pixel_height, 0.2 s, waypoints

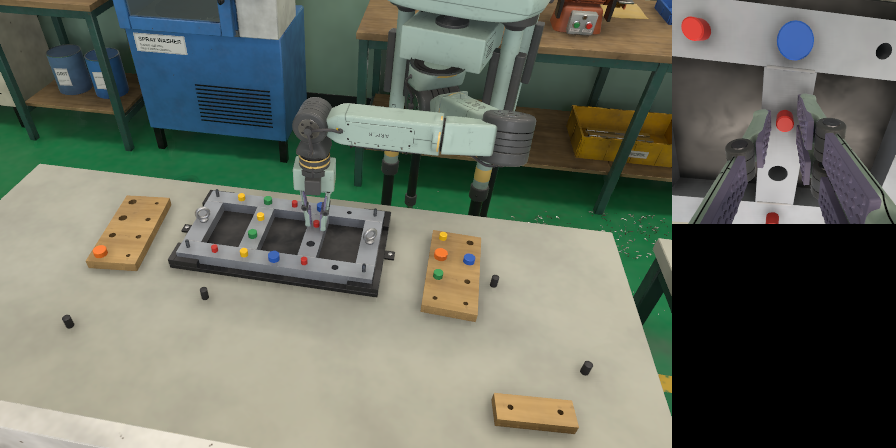R -40 747 880, 0 100 0, 100 0 -8, 21. Base. Camera 806, 0 66 76, 100 -1 0

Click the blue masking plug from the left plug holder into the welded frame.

R315215065500500500519 B500500500
